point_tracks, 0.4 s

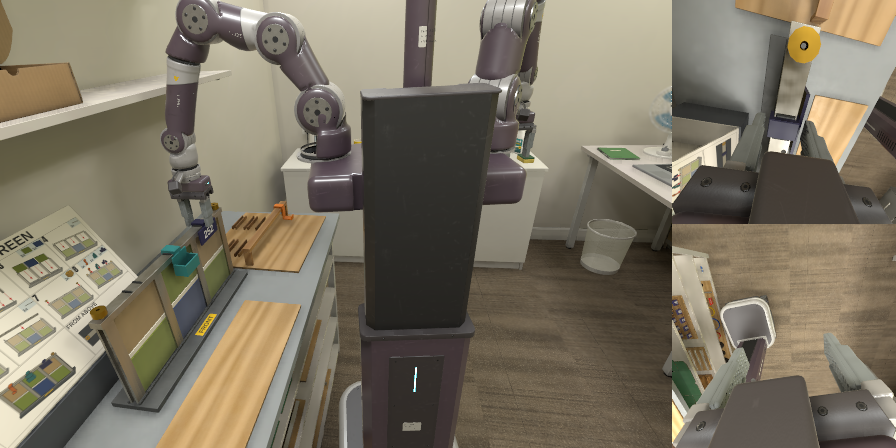R 521 -214 1100, 5 88 46, 100 -4 -3, 94. L -370 -9 982, 5 88 47, 99 3 -17, 46. Base. Camera 683, -5 -88 -47
0: (514.4, 111.5, 1.044)
1: (488.2, 153.1, 1.102)
2: (526.4, 151.3, 1.098)
10: (187.5, 177.9, 0.926)
11: (209.5, 220.1, 0.976)
12: (187.0, 219.3, 0.987)
base: (0.000, 0.000, 0.000)

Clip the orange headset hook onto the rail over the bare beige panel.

0: (514.3, 111.4, 1.044)
1: (488.1, 153.0, 1.101)
2: (526.2, 151.2, 1.098)
10: (186.2, 172.7, 0.920)
11: (208.3, 215.4, 0.971)
12: (185.7, 214.6, 0.982)
